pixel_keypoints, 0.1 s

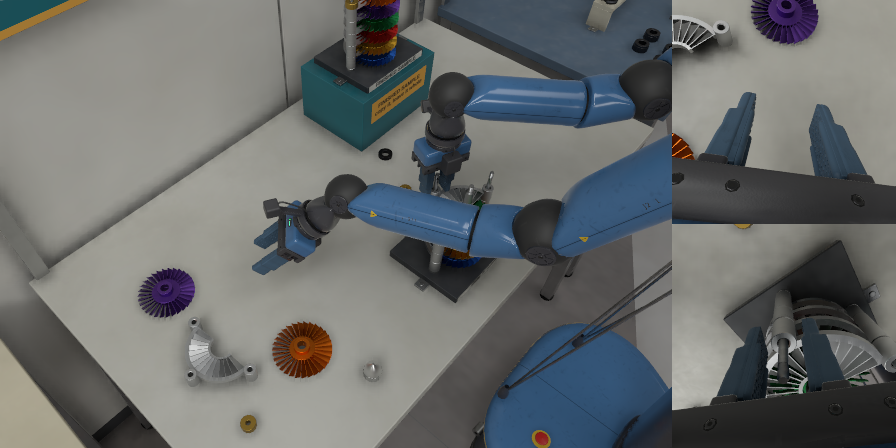R 194 -74 1147, 1 62 78, 91 -33 25, 33. L -138 58 1100, -70 46 55, -3 -78 62, 49. Base. Camera 1004, -1 -62 -78

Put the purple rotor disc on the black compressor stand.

R605372499 L469500500 B500500500
